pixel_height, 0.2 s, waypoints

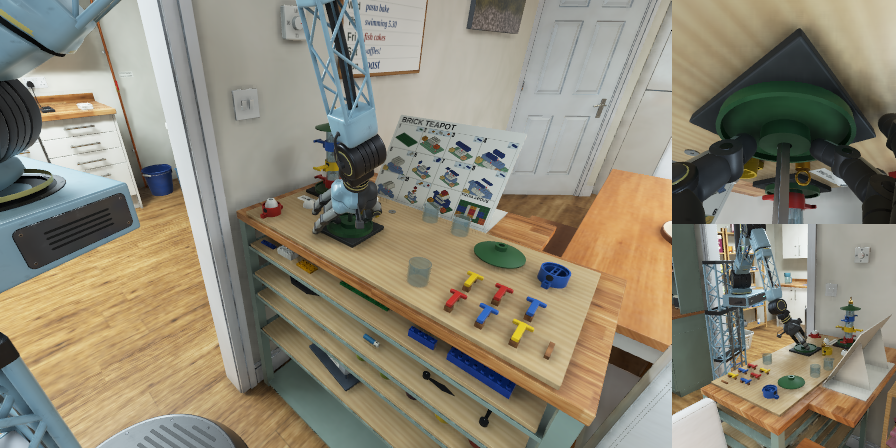R 43 419 801, -3 83 56, -100 1 -7, 51, tips 0 -39 175, 30 97 175, 0 35 177, -30 97 175. Camera 471, 0 48 88, 100 -1 0

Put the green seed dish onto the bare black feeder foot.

R349218052500500500523t500489500i500522488m500513501r500522488
